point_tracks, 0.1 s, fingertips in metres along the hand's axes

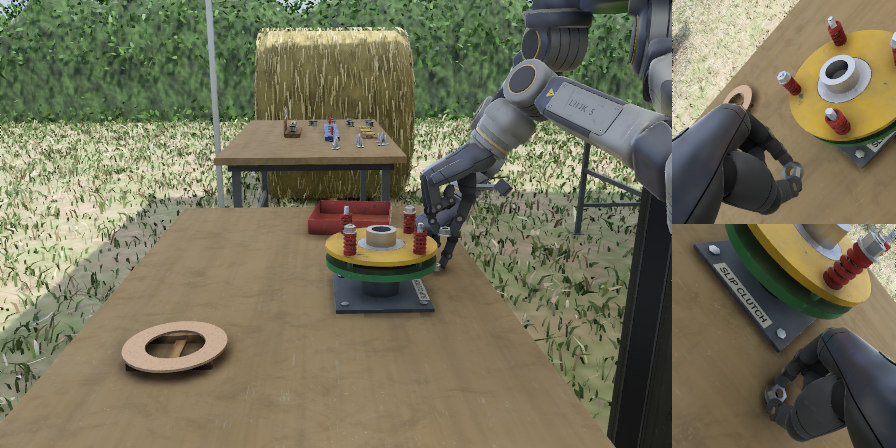R 205 80 1183, 0 96 28, -93 11 -36, 4, tips 16 34 123, 17 61 126, 7 45 62, -10 43 56, -22 42 51. L 169 3 895, 0 96 28, 97 7 -23, 4, tips 15 -33 125, 16 -59 126, 7 -45 63, -10 -43 56, -22 -42 51. Base. Camera 424, -1 -96 -28
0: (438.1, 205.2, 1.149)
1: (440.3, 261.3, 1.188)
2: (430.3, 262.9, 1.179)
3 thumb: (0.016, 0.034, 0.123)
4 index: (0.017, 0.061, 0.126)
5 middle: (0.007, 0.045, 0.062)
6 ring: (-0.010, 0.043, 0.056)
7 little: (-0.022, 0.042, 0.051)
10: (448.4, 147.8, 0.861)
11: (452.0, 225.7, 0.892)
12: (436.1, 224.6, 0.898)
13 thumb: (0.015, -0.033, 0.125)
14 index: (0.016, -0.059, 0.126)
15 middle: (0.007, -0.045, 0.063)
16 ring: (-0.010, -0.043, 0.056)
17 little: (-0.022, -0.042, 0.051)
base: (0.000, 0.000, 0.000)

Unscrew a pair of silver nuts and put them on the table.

0: (438.0, 205.4, 1.149)
1: (439.6, 261.6, 1.187)
2: (431.1, 262.9, 1.180)
3 thumb: (0.018, 0.049, 0.119)
4 index: (0.018, 0.045, 0.120)
5 middle: (0.006, 0.045, 0.063)
7 little: (-0.021, 0.042, 0.051)
10: (457.3, 181.0, 0.870)
11: (459.7, 256.9, 0.901)
12: (446.7, 255.8, 0.906)
13 thumb: (0.018, -0.052, 0.118)
14 index: (0.018, -0.042, 0.120)
15 middle: (0.007, -0.045, 0.064)
